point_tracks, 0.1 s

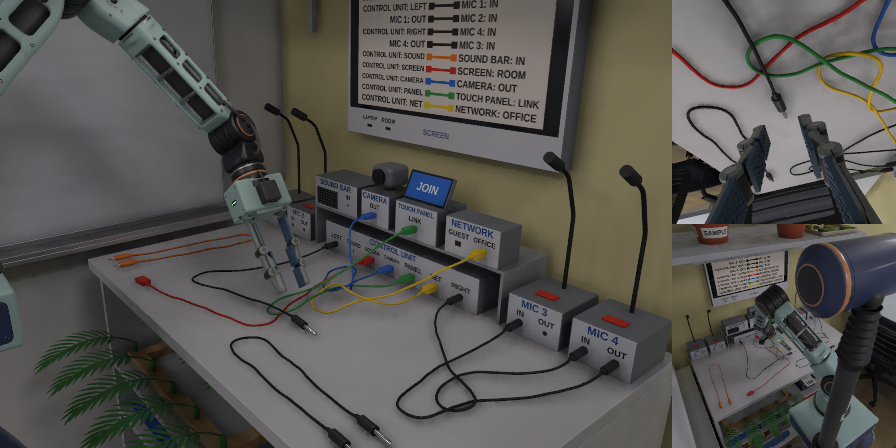R -81 92 1014, 38 91 -17, 77 -21 60, 36. Base. Camera 1309, 0 -95 -32
0: (263.4, 213.3, 1.035)
1: (274.6, 280.8, 0.998)
2: (301.4, 272.3, 1.031)
base: (0.000, 0.000, 0.000)

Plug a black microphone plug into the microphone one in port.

0: (264.4, 217.4, 1.034)
1: (276.0, 285.2, 0.997)
2: (302.4, 276.4, 1.031)
